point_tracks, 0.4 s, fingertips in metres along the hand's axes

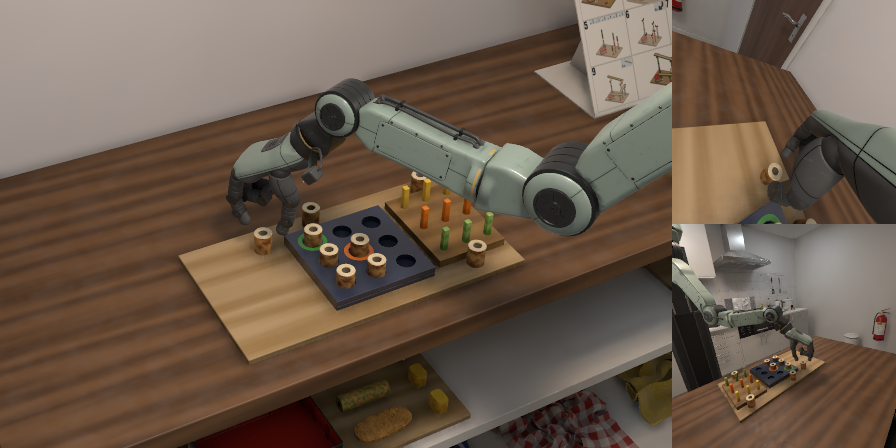R -114 -6 1754, -3 78 63, -93 -25 26, 27, tips 19 24 149, 19 88 150, 8 52 88, -13 49 79. Camera 1174, 3 -78 -63
0: (261.1, 157.1, 1.679)
1: (275.8, 223.2, 1.748)
2: (248.5, 215.8, 1.761)
3 thumb: (0.019, 0.024, 0.149)
4 index: (0.019, 0.088, 0.150)
5 middle: (0.008, 0.052, 0.088)
6 ring: (-0.013, 0.049, 0.079)

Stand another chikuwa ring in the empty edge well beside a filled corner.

0: (261.3, 163.1, 1.687)
1: (274.0, 228.2, 1.757)
2: (250.5, 221.7, 1.768)
3 thumb: (0.019, 0.029, 0.149)
4 index: (0.020, 0.082, 0.150)
5 middle: (0.007, 0.052, 0.090)
